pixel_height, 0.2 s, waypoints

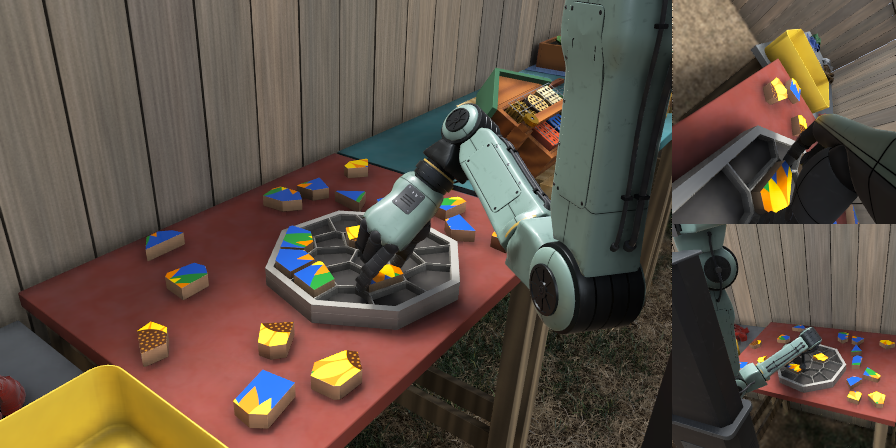R 72 552 876, -27 93 25, -68 0 -74, 47, tips 20 11 149, 20 100 150, 8 54 76, -13 52 68. Base. Camera 606, 0 47 88, 100 0 0

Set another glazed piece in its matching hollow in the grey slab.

R380270055500500500502t499497500i500503500m500500500r500500500
